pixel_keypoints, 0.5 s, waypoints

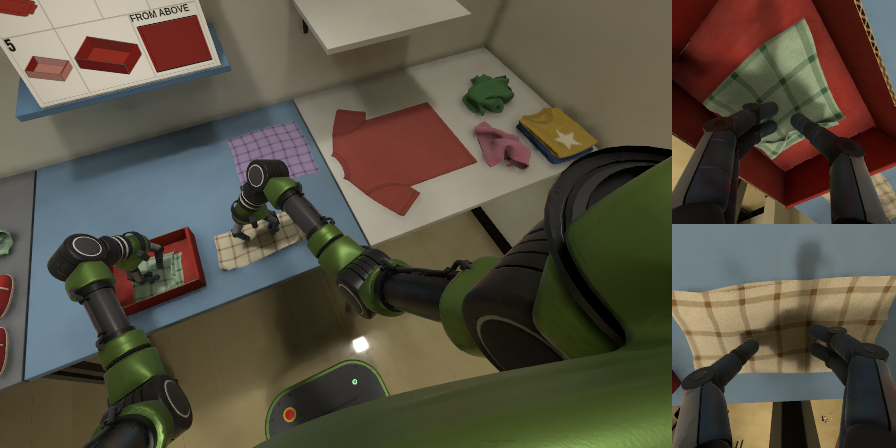R -221 26 919, 1 51 86, 91 -36 21, 55, tips 0 -37 146, 12 35 147, -12 36 147. L -485 123 858, 0 51 86, 35 -81 48, 14, tips 0 16 146, 12 -15 146, -12 -14 147. Base. Camera 842, 0 -50 -86

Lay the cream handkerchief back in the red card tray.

R413479505409520504437505505t500500500i500500500m500500500 L304538513331557513322577509t500500499i500500500m500500500 B500500500
